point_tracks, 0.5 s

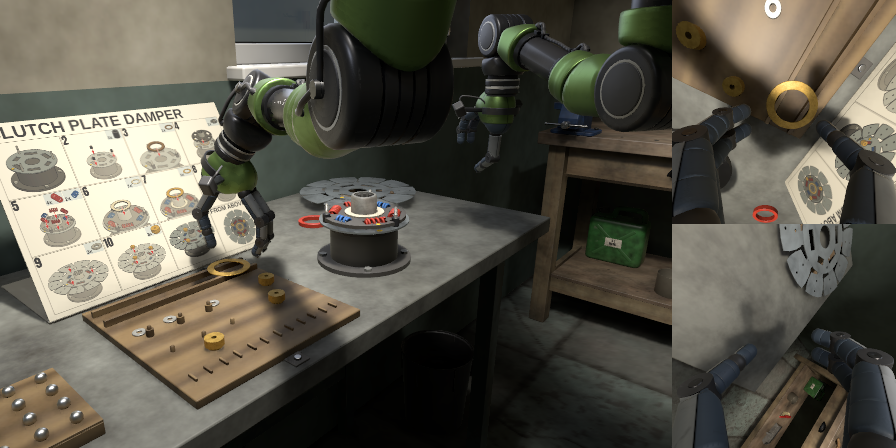R 283 -150 1054, -15 56 81, -21 -82 53, 60, tips 0 -39 145, 12 38 146, -12 38 146. L -166 30 839, 2 95 31, -95 -8 30, 72, tips 0 45 145, 12 -44 147, -12 -44 147. Base. Camera 347, -1 -95 -32
0: (496.1, 106.6, 0.956)
1: (479.3, 165.0, 1.032)
2: (465.6, 135.9, 1.075)
3: (0.000, -0.039, 0.145)
4: (0.012, 0.038, 0.146)
5: (-0.012, 0.038, 0.146)
10: (227.6, 169.3, 0.801)
11: (209.4, 238.8, 0.853)
12: (259.1, 243.9, 0.825)
13: (0.000, 0.045, 0.145)
14: (0.012, -0.044, 0.147)
15: (-0.012, -0.044, 0.147)
base: (0.000, 0.000, 0.000)

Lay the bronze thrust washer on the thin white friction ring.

0: (496.2, 106.7, 0.956)
1: (479.5, 165.1, 1.032)
2: (465.7, 135.9, 1.075)
3: (0.000, -0.040, 0.145)
10: (220.3, 178.4, 0.800)
11: (202.8, 246.5, 0.854)
12: (251.3, 253.3, 0.822)
13: (0.000, 0.044, 0.145)
15: (-0.012, -0.043, 0.147)
